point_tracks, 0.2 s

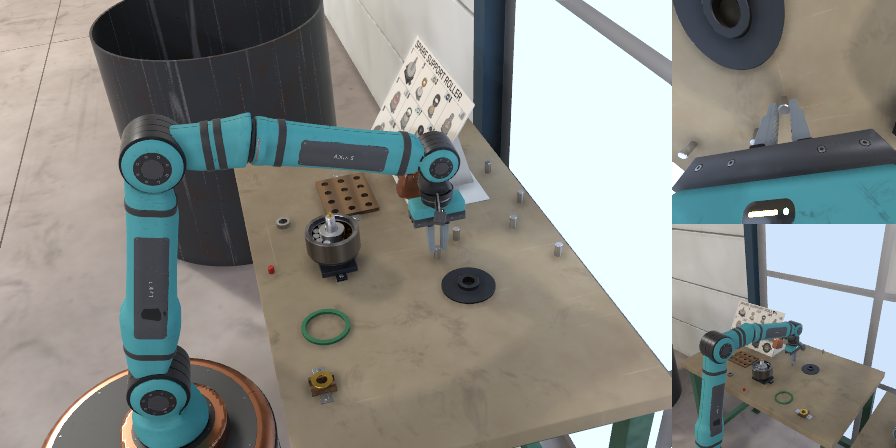R 221 46 1656, 10 80 59, -97 20 -11, 16. Base. Camera 1063, -10 -80 -59
0: (435.4, 198.5, 1.586)
1: (444.5, 242.3, 1.658)
2: (428.4, 245.6, 1.654)
base: (0.000, 0.000, 0.000)

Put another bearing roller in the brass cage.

0: (435.3, 198.1, 1.585)
1: (440.8, 242.7, 1.657)
2: (431.9, 244.5, 1.655)
